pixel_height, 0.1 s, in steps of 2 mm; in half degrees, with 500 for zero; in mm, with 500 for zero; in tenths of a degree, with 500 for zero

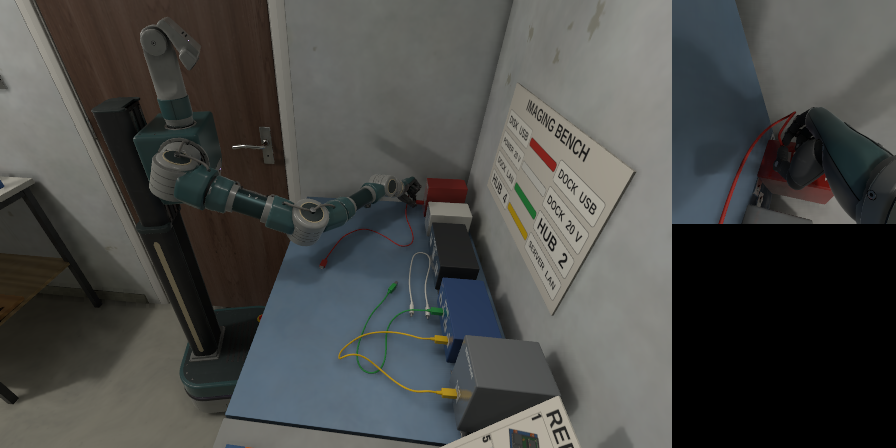R 291 650 1030, 75 67 -1, 12 -11 99, 0, tips 20 39 105, 19 57 107, 7 45 63, -10 42 56, -22 42 51. Base. Camera 1509, -1 59 81, 100 1 0

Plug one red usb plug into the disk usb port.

R418202428500500500500t498503500i500496499m500499503r500499502l501499502 B500500500
